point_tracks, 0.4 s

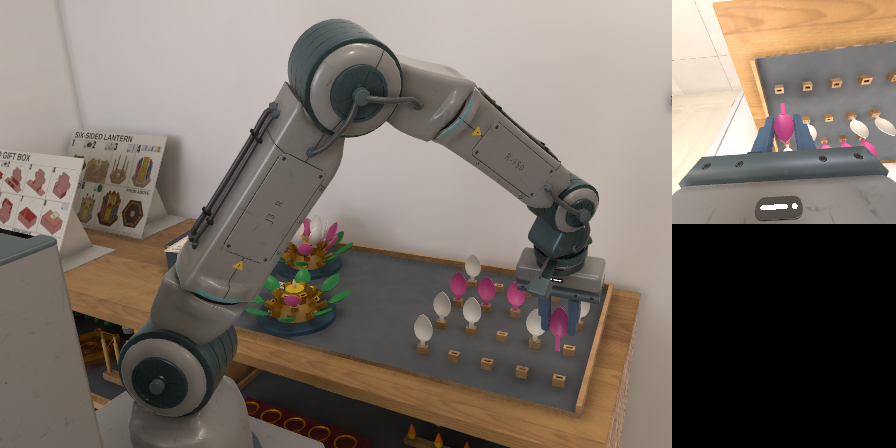R 335 149 885, 20 81 55, -86 -13 49, 26. Base. Camera 568, -5 -94 -33
0: (559.3, 260.5, 0.818)
1: (574.6, 325.6, 0.873)
2: (542.2, 319.1, 0.896)
base: (0.000, 0.000, 0.000)

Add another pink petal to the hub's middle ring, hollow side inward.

0: (498.3, 233.0, 0.872)
1: (513.9, 304.9, 0.908)
2: (490.4, 296.0, 0.939)
